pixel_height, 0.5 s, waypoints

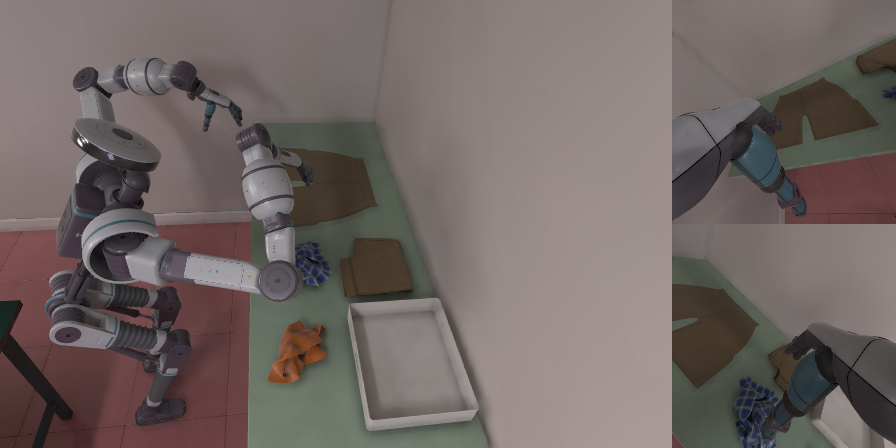R -112 979 1229, 0 100 1, 91 0 42, 119, tips 21 -14 152, 30 130 154, 6 130 155. L -416 998 1628, 0 100 0, -91 0 -42, 119, tips 21 14 152, 30 -130 154, 6 -130 154. Base. Camera 1371, 4 69 73, 100 -6 0

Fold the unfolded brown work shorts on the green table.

R287183392 L222124373 B562586499
